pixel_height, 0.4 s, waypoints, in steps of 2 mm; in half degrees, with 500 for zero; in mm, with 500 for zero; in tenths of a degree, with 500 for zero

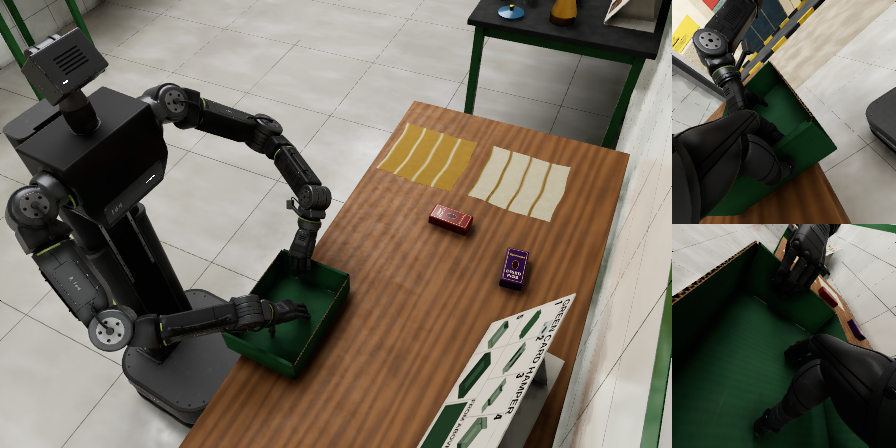R -216 1261 762, 1 100 -1, 74 0 68, 81, tips 13 -10 103, 18 90 104, 3 91 105, -10 90 102, -24 88 85. L -184 1230 934, -2 100 -4, 41 5 91, 14, tips 11 -28 103, 16 -54 104, 2 -56 105, -11 -56 102, -24 -54 92. Base. Camera 2075, -5 75 66, 100 7 0

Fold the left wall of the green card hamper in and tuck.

R286324404498500503500t500500500m498500501r500500500l500500500 L301261422484499506486t507464478i501520492m502517492r500508498l501503500 B500500500
